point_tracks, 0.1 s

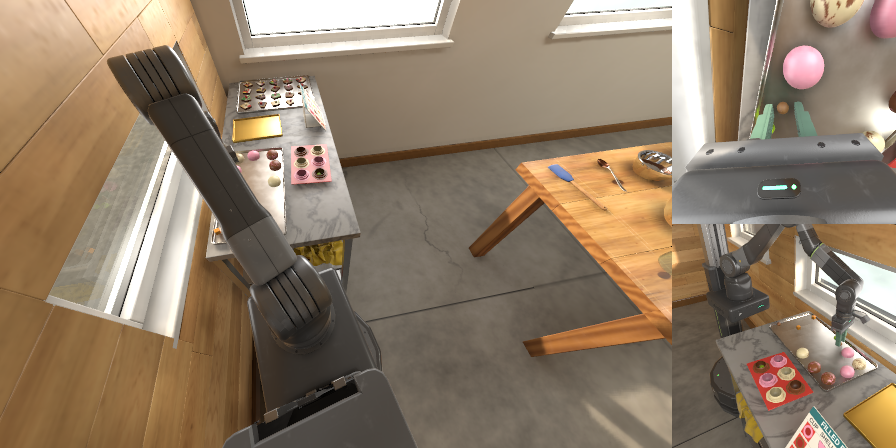R -419 -183 928, 0 57 82, 86 -42 29, 30. Base. Camera 692, 0 -56 -83
0: (216.5, 152.0, 0.829)
1: (222.7, 179.0, 0.921)
2: (235.2, 174.5, 0.935)
base: (0.000, 0.000, 0.000)

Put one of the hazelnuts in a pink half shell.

0: (216.6, 152.8, 0.831)
1: (222.8, 179.6, 0.923)
2: (235.2, 175.1, 0.937)
